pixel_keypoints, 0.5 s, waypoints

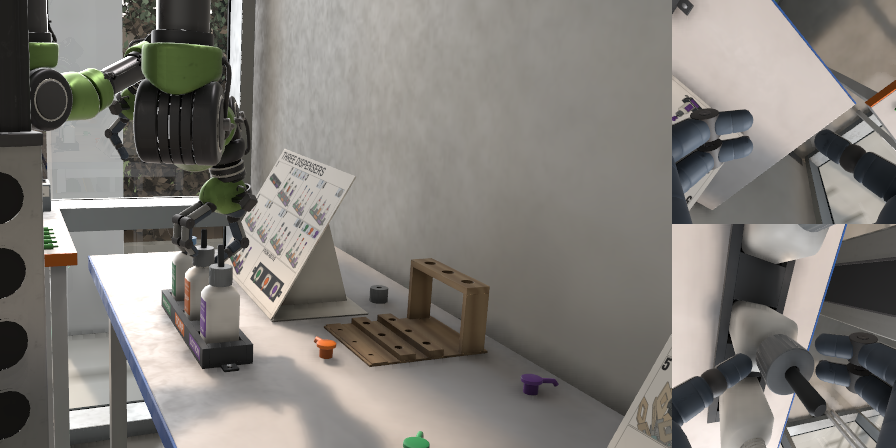R -225 61 1309, -33 94 -10, -64 -30 -71, 47, tips 0 -33 130, 12 31 131, -12 31 130. L -416 -131 1624, -5 98 20, -90 -13 41, 45, tips 0 32 130, 12 -31 131, -12 -31 131. Base. Camera 464, 5 -98 -20

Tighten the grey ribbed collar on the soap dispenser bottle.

R376451509372558502363550498t500507500i500492500m500493500 L301319500290403499312407501t500500500i500500499m500500499 B500500500
